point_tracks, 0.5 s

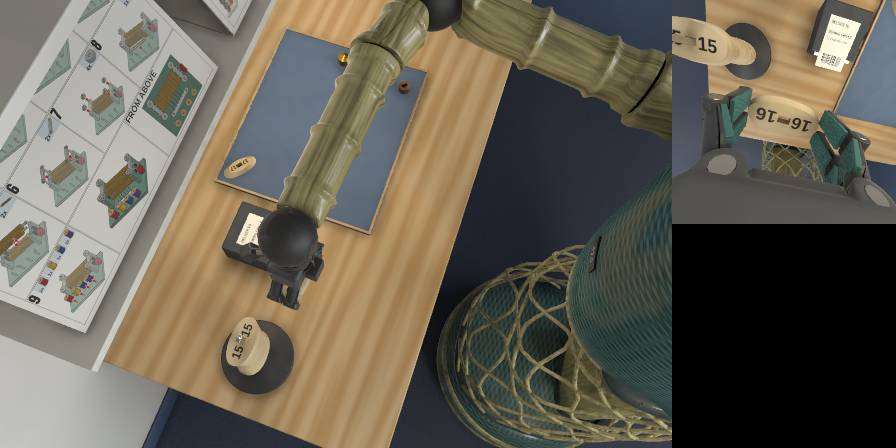R -70 95 1102, 0 33 95, 40 -87 30, 86. Base. Camera 1369, 0 -32 -95
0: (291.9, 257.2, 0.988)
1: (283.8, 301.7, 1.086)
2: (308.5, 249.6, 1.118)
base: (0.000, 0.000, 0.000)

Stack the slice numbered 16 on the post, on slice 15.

0: (260.6, 310.6, 0.932)
1: (257.0, 351.6, 1.030)
2: (278.7, 298.3, 1.061)
